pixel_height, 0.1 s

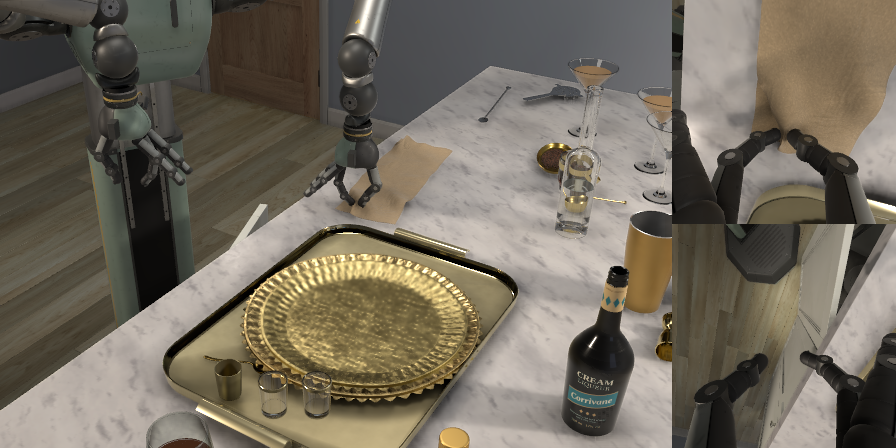R -380 690 1357, -1 100 0, 99 1 -13, 36, tips 0 -28 145, 23 103 129, 0 26 146, -23 102 129. L 47 836 1540, 0 100 -1, 96 0 -28, 6, tips 0 13 145, 23 -102 129, 0 -11 146, -23 -103 129. Camera 861, 0 50 86, 100 0 0

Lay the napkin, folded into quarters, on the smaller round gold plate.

R130176171500500500501t500500500i500500500m500501501r500500500 L355198025500500500494t500496500i500500500m500505500r500500500
